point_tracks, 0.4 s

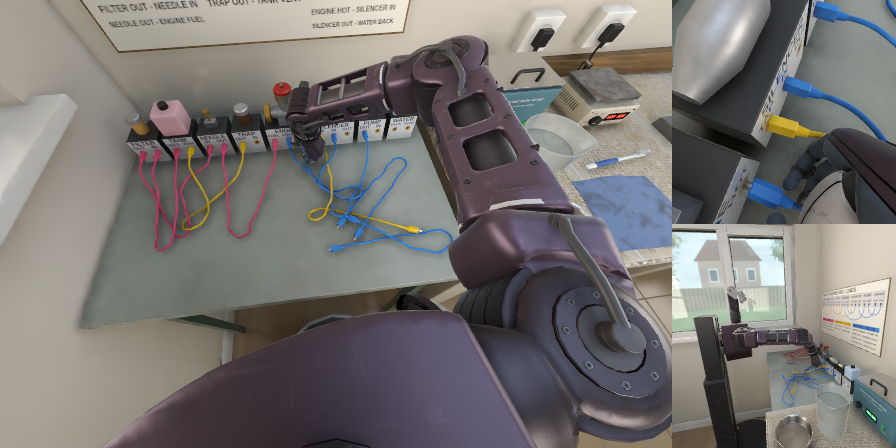R -97 -211 672, -63 -1 78, 75 27 61, 11, tips 14 23 91, 15 57 91, 6 36 62, -9 34 55, -18 32 51. Base. Head -19 62. Camera 525, 0 -47 -88
0: (326.0, 135.2, 0.578)
1: (295.4, 144.4, 0.662)
2: (304.7, 149.5, 0.681)
3: (0.014, 0.023, 0.091)
4: (0.015, 0.057, 0.091)
5: (0.006, 0.036, 0.062)
6: (-0.009, 0.034, 0.055)
7: (-0.018, 0.032, 0.051)
base: (0.000, 0.000, 0.000)
head: (-0.339, 1.084)

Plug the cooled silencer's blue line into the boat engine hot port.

0: (326.2, 135.4, 0.577)
1: (295.9, 144.8, 0.662)
2: (304.6, 149.5, 0.680)
3: (0.014, 0.025, 0.091)
4: (0.015, 0.054, 0.092)
7: (-0.018, 0.032, 0.050)
head: (-0.337, 1.083)
